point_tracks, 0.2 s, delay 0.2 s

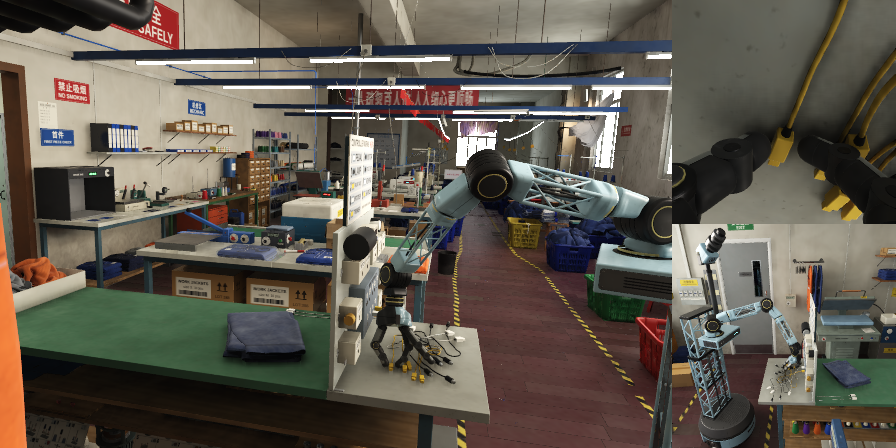R 183 445 1565, -6 99 -13, 99 7 8, 20, tips 0 -22 175, 30 125 157, 0 21 178, -30 122 159. Base. Camera 702, 3 -99 -15
0: (392.6, 322.1, 1.580)
1: (385.0, 359.2, 1.563)
2: (397.0, 359.7, 1.567)
3: (0.000, -0.022, 0.175)
4: (0.030, 0.125, 0.157)
5: (0.000, 0.021, 0.178)
6: (-0.030, 0.122, 0.159)
base: (0.000, 0.000, 0.000)

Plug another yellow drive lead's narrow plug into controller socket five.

0: (392.5, 323.1, 1.581)
1: (384.8, 360.2, 1.564)
2: (397.0, 360.7, 1.567)
3: (0.000, -0.023, 0.176)
5: (0.000, 0.021, 0.179)
6: (-0.030, 0.126, 0.155)
